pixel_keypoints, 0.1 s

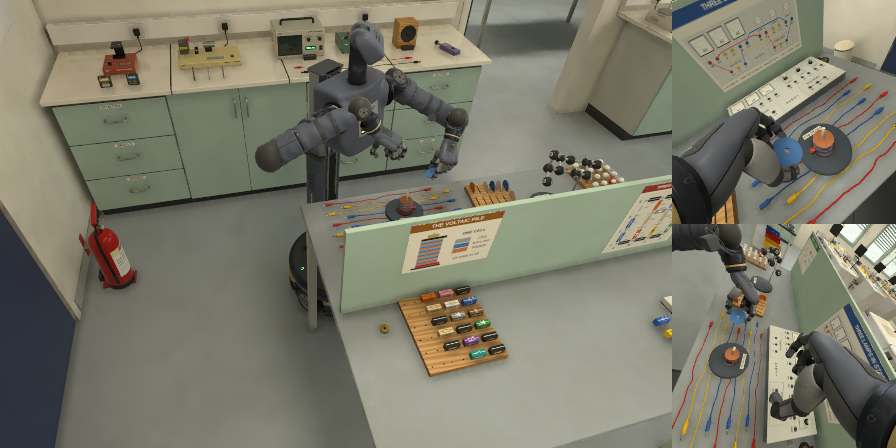R 175 -226 1511, -2 63 77, 99 12 -7, 40, tips 15 9 116, 15 85 117, 7 43 74, -10 40 66, -22 39 60. L 373 -202 1726, -37 64 67, -1 -72 69, 30, tips 15 -15 124, 15 -75 125, 6 -45 64, -10 -41 58, -22 -41 52. Base. Camera 1238, 3 -71 -70

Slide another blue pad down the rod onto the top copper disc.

R554357500540398500560401500t500500500i500501501m500500500r500500500l500500500 L606395499585422493586431499t501493499i501507499m500500500r500500500l500500500 B500500500
